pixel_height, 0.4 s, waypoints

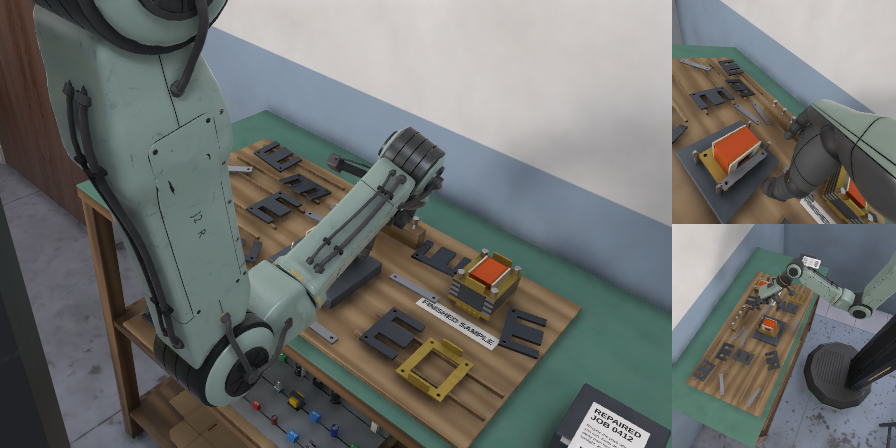R 118 627 835, -17 98 7, 34 0 94, 51, tips 19 8 149, 19 105 150, 8 52 89, -13 48 80. Base. Camera 744, 5 59 80, 100 -9 0

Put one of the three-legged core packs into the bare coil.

R404225116499440492499t500500500i500500500m500500500r500500500
